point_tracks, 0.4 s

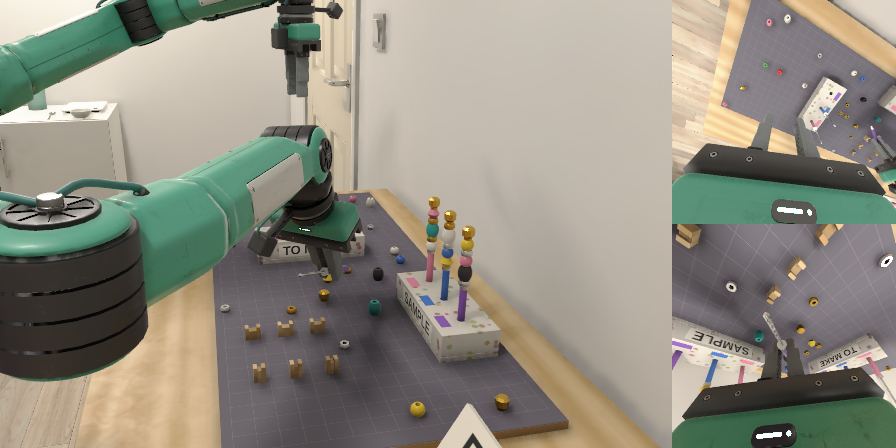R -8 65 857, 20 70 69, -89 -16 43, 9. L -74 -258 1155, 0 94 34, 48 30 -82, 32. Base. Camera 450, 0 -94 -35
0: (310.0, 208.0, 0.775)
1: (338.3, 270.4, 0.851)
2: (320.6, 266.4, 0.864)
10: (295.2, 22.5, 1.114)
11: (302.2, 90.1, 1.134)
12: (290.7, 86.9, 1.177)
base: (0.000, 0.000, 0.000)

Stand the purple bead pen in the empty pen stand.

0: (311.5, 185.1, 0.815)
1: (336.3, 255.7, 0.875)
2: (326.5, 251.9, 0.888)
